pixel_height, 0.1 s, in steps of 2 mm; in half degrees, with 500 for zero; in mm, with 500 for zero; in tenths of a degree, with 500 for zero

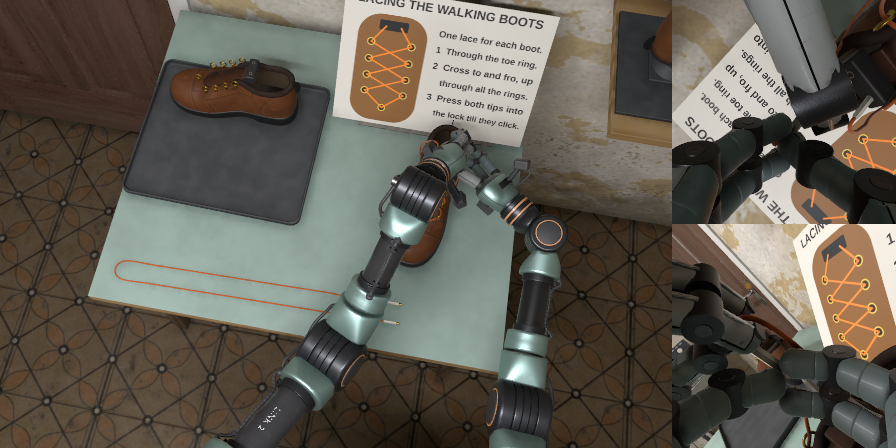R 231 1185 611, -68 -2 73, 55 64 53, 0, tips 0 -8 129, 12 6 131, -12 4 130. L 230 1144 607, 39 59 70, -77 63 -10, 0, tips 0 5 146, 12 -3 148, -12 -3 146. Base. Camera 2144, 1 93 36, 100 -1 0

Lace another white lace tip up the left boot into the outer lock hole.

R451150479500500500501t500501500i500498498m500499499 L455141500t500497499i500505498m500501500 B500500500
